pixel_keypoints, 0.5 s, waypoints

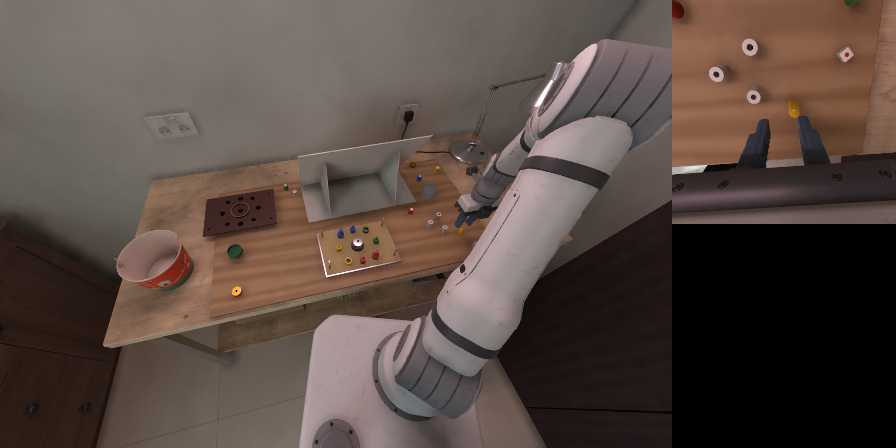R 417 -5 794, -1 59 81, 97 -18 14, 30. Base. Head 5 54. Camera 1543, 0 -59 -81

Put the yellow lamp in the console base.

R647459507622498507636494507 B500500500 E500500
